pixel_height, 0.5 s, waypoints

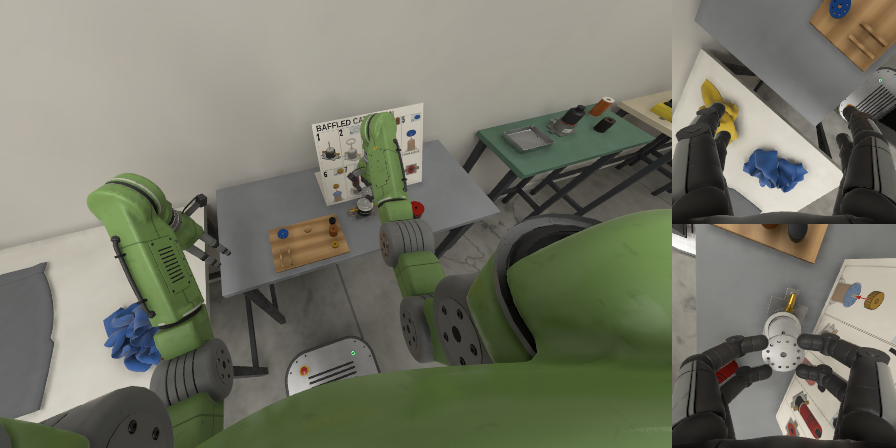R 110 627 530, 0 100 0, -60 0 80, 27, tips 18 -23 130, 18 21 130, -18 20 130, -18 -21 130. L -360 540 288, -10 97 24, 81 22 -54, 126, tips 18 74 147, 18 -74 147, -18 -74 147, -18 74 147. Base. Head -17 57. Camera 736, 0 84 54, 100 0 0

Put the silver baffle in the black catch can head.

R366192104500500500485t500501499i500497499m500497499r500505498 L199240196 B500500500
